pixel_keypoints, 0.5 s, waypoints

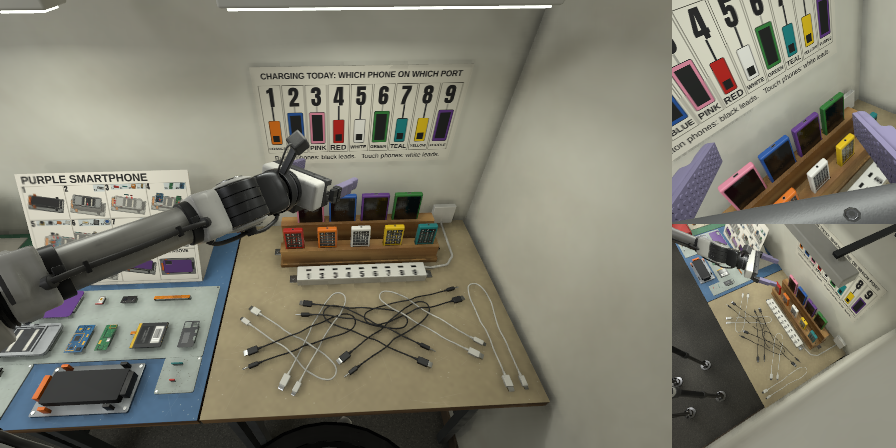R -21 -97 619, 50 -31 81, 85 37 -38, 110. Base. Head -3 44. Camera 723, 0 -72 -69

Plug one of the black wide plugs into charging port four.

R469471629463453616506505665 B500500500
